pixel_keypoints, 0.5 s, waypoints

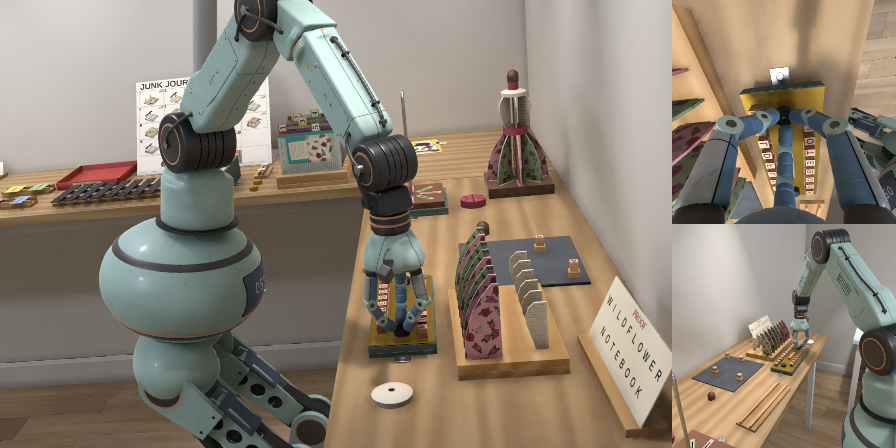R 100 148 1299, 12 94 32, -75 -13 65, 13, tips 0 -15 147, 13 9 147, -11 9 147. Base. Camera 604, -11 -94 -31

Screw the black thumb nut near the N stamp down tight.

R556530499576639502552638495t500500500i500499500m498498501 B500500500
